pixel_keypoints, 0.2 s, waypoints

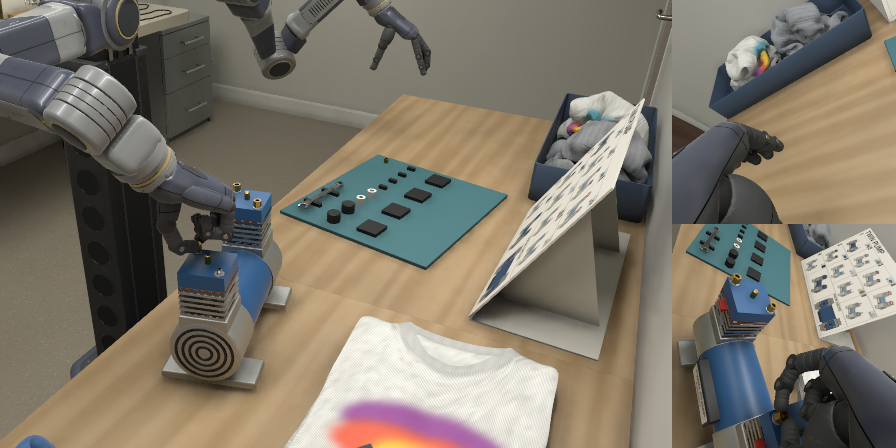R -171 33 846, -5 87 49, 81 -25 53, 0, tips 10 37 107, 25 54 108, 7 45 69, -10 42 62, -21 41 56. L 148 -370 1606, -5 87 49, -99 -11 11, 96, tips 15 12 123, 21 -106 124, 4 -106 125, -13 -107 122, -28 -104 102. Base. Camera 1425, 5 -87 -49

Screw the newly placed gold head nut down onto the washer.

R358407500t506505498i498495497m500500499r500500500l500500500 L566188500 B500500500
